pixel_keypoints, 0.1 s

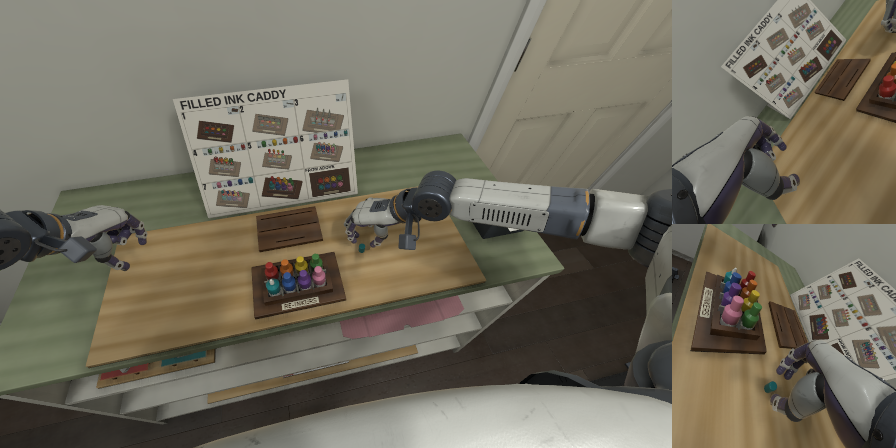R 67 38 717, -6 58 81, -92 -35 19, 29, tips 15 25 124, 24 69 125, 6 69 125, -10 41 66, -21 39 59. L -384 52 569, 0 60 80, -21 78 -59, 25, tips 15 -19 125, 15 -74 125, 6 -43 74, -10 -40 66, -22 -39 59. Base. Camera 1449, 0 -60 -80

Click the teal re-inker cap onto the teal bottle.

R533482513t500500500i500500500m500500500r500500500l500500500 L256479500291553503303527497t500500500i500500500m500500500r500500500l500500500
